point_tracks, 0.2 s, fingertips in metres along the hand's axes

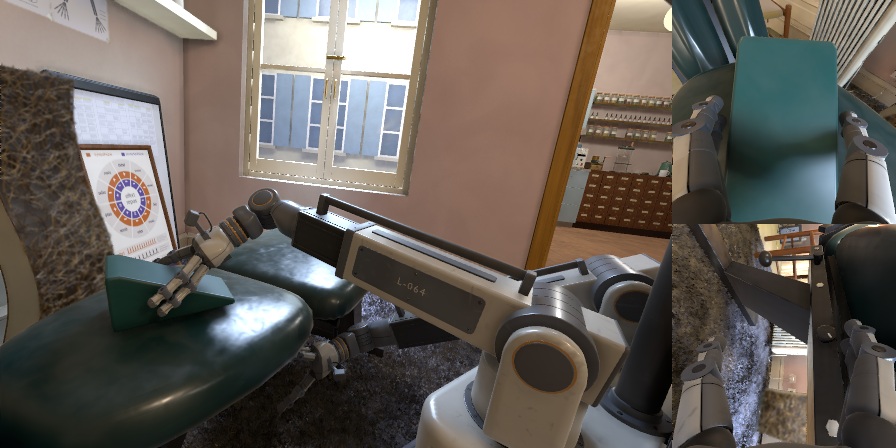R -126 359 736, -80 22 -55, -4 -94 -33, 126, tips 0 -75 146, 12 74 147, -12 74 147. L -325 108 587, -76 57 -32, -55 -30 78, 126, tips 0 75 146, 12 -74 147, -12 -74 147. Camera 873, 10 -97 -24
0: (322.9, 357.0, 0.803)
1: (282.3, 405.3, 0.760)
2: (276.3, 354.9, 0.712)
3 thumb: (0.000, -0.075, 0.146)
4 index: (0.012, 0.074, 0.147)
5 middle: (-0.012, 0.074, 0.147)
10: (213.7, 243.7, 0.625)
11: (151.1, 266.3, 0.644)
12: (160.9, 302.6, 0.530)
13 thumb: (0.000, 0.075, 0.146)
14 index: (0.012, -0.074, 0.147)
15 middle: (-0.012, -0.074, 0.147)

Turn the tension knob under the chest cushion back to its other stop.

0: (321.2, 356.9, 0.803)
1: (280.2, 404.6, 0.762)
2: (274.1, 354.1, 0.714)
10: (217.9, 239.4, 0.627)
11: (155.4, 262.1, 0.646)
12: (166.2, 297.3, 0.532)
